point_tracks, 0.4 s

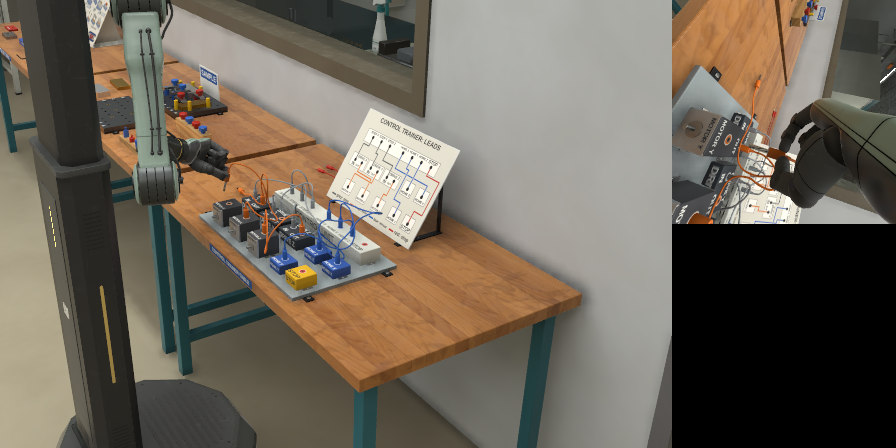R -301 -145 2366, 86 44 25, -3 -44 90, 0, tips 24 41 129, 28 68 132, 8 54 75, -14 52 67. Base. Camera 1078, 1 -90 -44
0: (191.3, 152.6, 2.336)
1: (229.1, 173.5, 2.357)
2: (229.7, 170.8, 2.375)
3: (0.024, 0.041, 0.129)
4: (0.028, 0.068, 0.132)
5: (0.008, 0.054, 0.075)
6: (-0.014, 0.052, 0.067)
base: (0.000, 0.000, 0.000)

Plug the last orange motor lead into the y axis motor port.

0: (191.5, 154.1, 2.338)
1: (229.2, 175.2, 2.359)
2: (229.8, 172.4, 2.377)
3: (0.025, 0.050, 0.124)
4: (0.026, 0.061, 0.128)
